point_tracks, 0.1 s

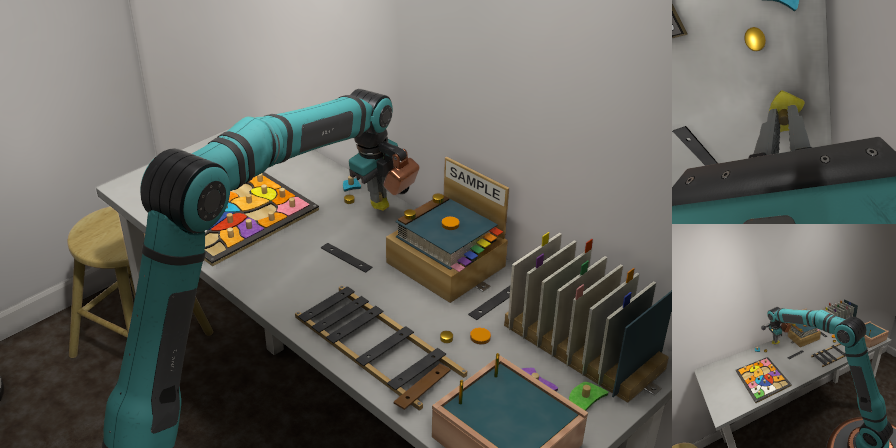R 96 -67 2074, 12 76 64, 73 -51 46, 12. Base. Camera 1212, -4 -81 -58
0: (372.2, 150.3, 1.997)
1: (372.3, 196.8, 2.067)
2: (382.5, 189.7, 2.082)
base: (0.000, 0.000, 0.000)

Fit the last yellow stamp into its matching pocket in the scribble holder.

0: (345.8, 147.5, 1.976)
1: (347.7, 193.6, 2.047)
2: (352.0, 188.3, 2.060)
